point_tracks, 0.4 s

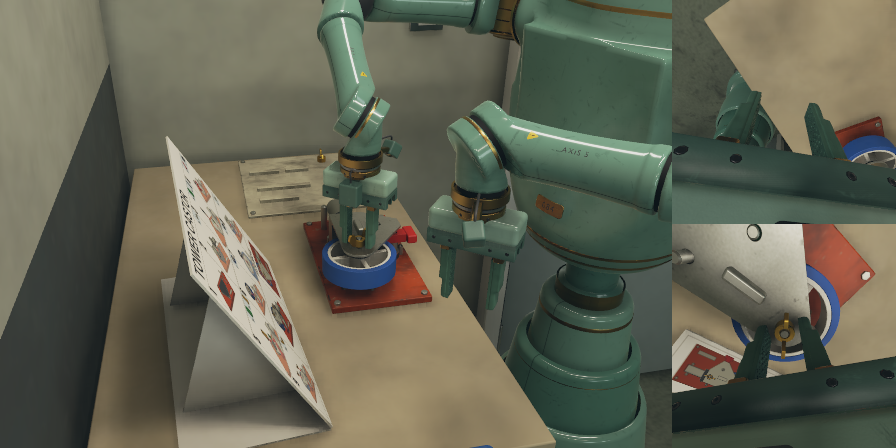R 37 22 1081, 0 88 48, 89 22 -40, 32. L 173 89 847, 1 88 48, -88 -22 42, 49. Base. Camera 625, 0 -88 -47
0: (359.2, 170.0, 1.023)
1: (343.6, 232.8, 1.091)
2: (371.9, 239.9, 1.070)
10: (477.3, 209.2, 0.789)
11: (443.1, 284.4, 0.861)
12: (494.6, 298.5, 0.832)
base: (0.000, 0.000, 0.000)

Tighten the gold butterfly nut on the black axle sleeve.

0: (359.0, 170.3, 1.024)
1: (352.1, 235.6, 1.084)
2: (363.0, 238.3, 1.076)
10: (477.3, 209.2, 0.789)
11: (443.0, 284.4, 0.861)
12: (494.5, 298.5, 0.832)
